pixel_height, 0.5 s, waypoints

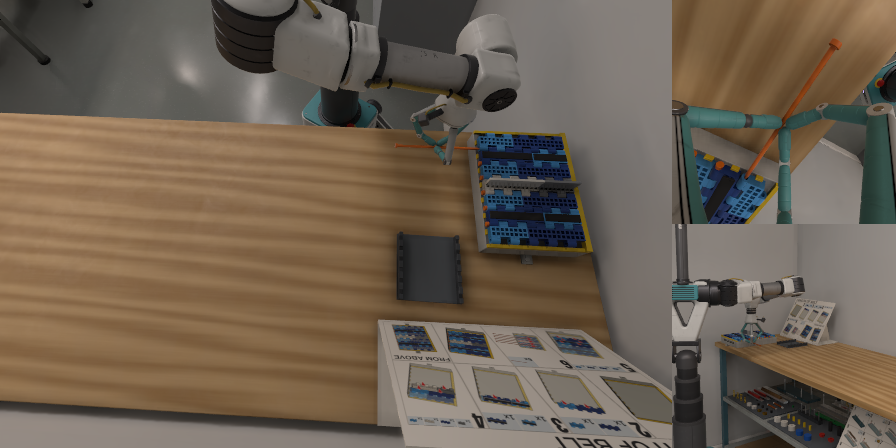R 239 660 429, 1 100 0, 4 0 100, 5, tips 0 -10 166, 7 5 166, -7 5 166. Base. Camera 682, 0 94 34, 100 0 0

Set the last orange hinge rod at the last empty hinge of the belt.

R451152022500500500497t500502499i500499499m501499499 B500500500
